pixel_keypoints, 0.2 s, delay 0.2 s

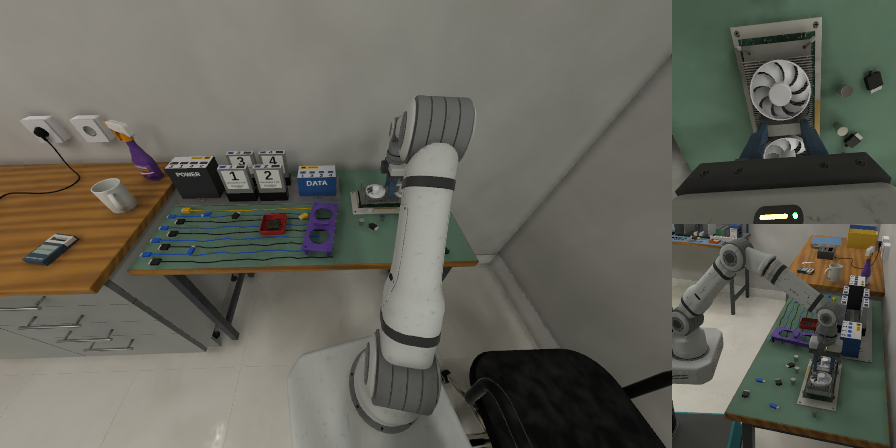R 202 -134 850, -1 69 73, 3 73 -69, 46. Camera 590, 0 -69 -72

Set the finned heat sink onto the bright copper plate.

R558404501550437507554456495
